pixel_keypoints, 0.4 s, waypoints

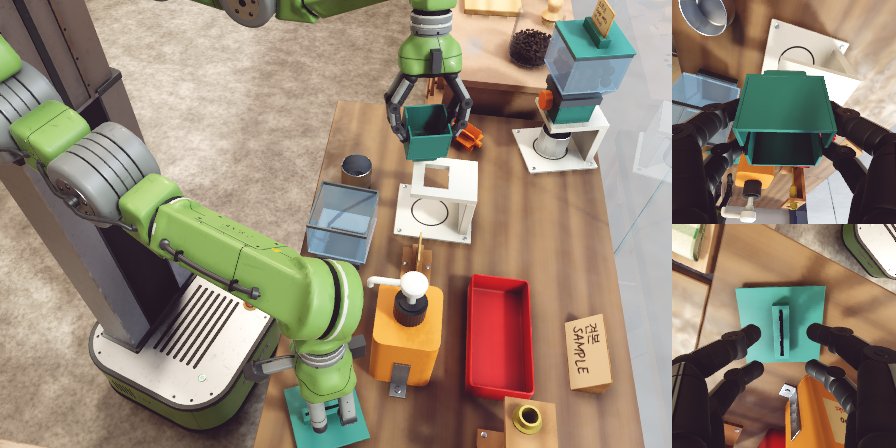R -16 228 767, 1 61 79, -28 -76 59, 38, tips 18 -27 147, 18 27 146, -18 27 146, -18 -27 146. L 144 -153 918, 4 84 53, 100 -8 5, 60, tips 18 38 147, 18 -38 147, -18 -38 147, -18 38 147. Base. Camera 817, 0 -61 -79

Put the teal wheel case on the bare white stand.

R485695500493786498482721502i500500500m500500500r500500500 L608260500622377484581373499t500486498i500520496m500520496r500479496 B500500500
